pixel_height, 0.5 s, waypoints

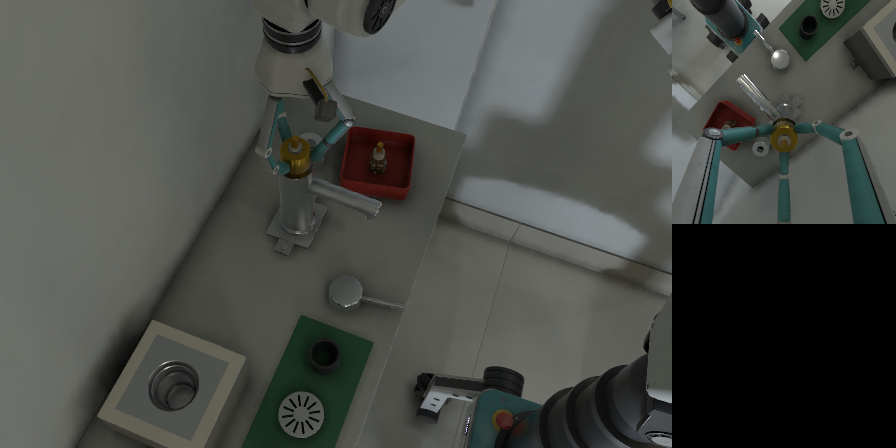R -26 664 493, 0 100 0, -100 0 6, 34, tips 0 -23 198, 21 12 199, -21 12 199. Base. Camera 840, 3 86 50, 100 -4 0

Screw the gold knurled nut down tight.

R295151177500650500486t500521493i469484487m530483487 B500500500
